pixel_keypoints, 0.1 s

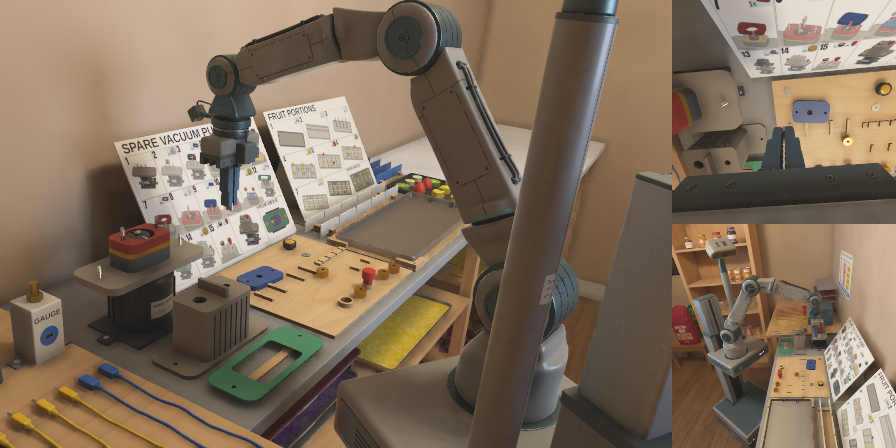R -197 -46 1126, -9 93 35, 50 -27 83, 3. Base. Camera 563, 9 -93 -35

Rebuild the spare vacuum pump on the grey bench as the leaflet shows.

R369357460364458463371455460 B500500500
